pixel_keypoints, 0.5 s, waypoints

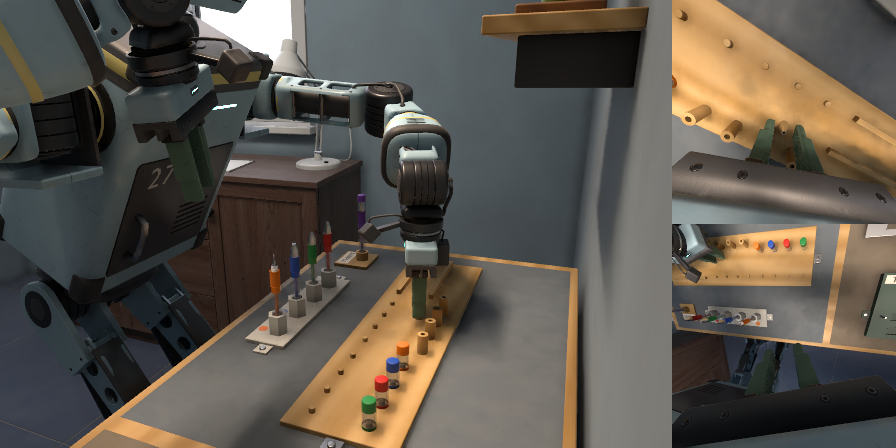R -157 -47 607, 12 86 50, -15 51 -84, 26. L 137 135 876, 2 95 30, 11 -30 95, 26. Base. Camera 414, -2 -95 -30

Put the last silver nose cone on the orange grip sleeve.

R335286500370427500355454501 L583525503580622489581630517 B500500500
